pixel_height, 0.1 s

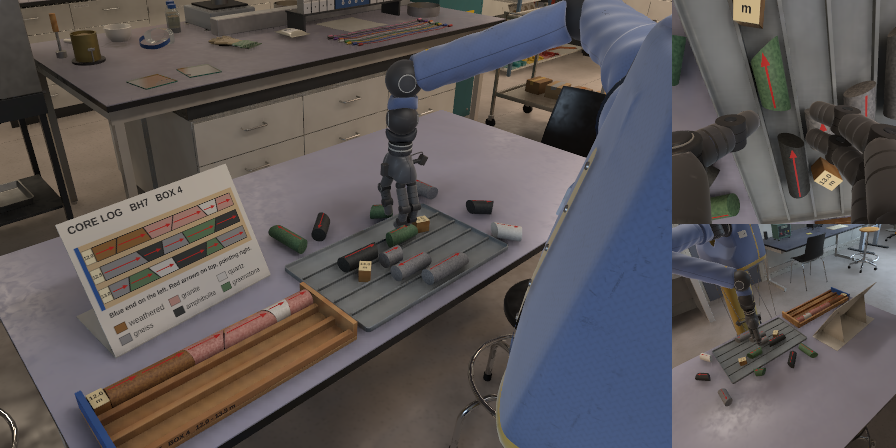R 157 747 1315, -1 100 0, 44 0 -90, 48, tips 0 -36 177, 15 34 178, -15 34 178. Base. Camera 857, 0 51 86, 100 0 0

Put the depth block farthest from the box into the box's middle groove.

R409205108501505500501t500500500i500500500m500500500 B500500500
